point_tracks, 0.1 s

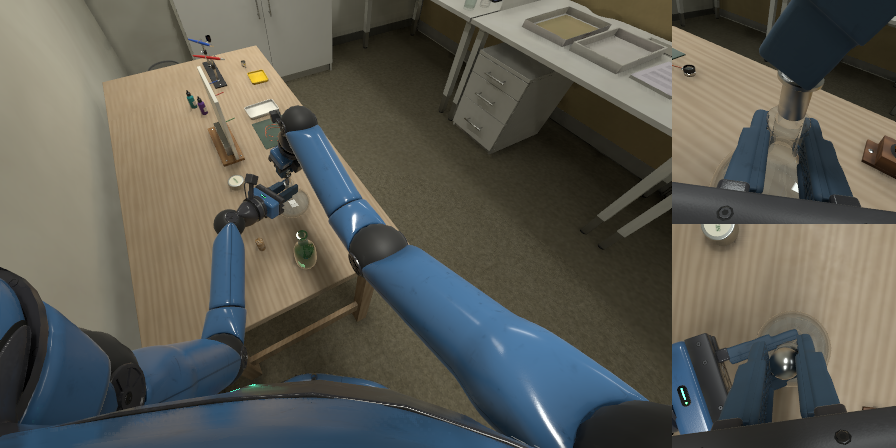R -142 -153 814, -29 25 93, 73 -57 38, 23. L -139 -112 876, 58 -50 64, 80 50 -33, 26. Camera 765, 0 -56 -83
0: (290.5, 147.7, 0.703)
1: (278.1, 172.4, 0.806)
2: (290.2, 164.8, 0.822)
10: (259.1, 204.3, 0.799)
11: (294.5, 189.4, 0.868)
12: (283.1, 182.5, 0.883)

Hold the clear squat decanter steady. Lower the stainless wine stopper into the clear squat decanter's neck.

0: (290.8, 147.9, 0.704)
1: (281.7, 170.5, 0.811)
2: (287.3, 166.9, 0.818)
10: (259.2, 204.4, 0.799)
11: (291.2, 187.6, 0.873)
12: (286.3, 184.6, 0.880)
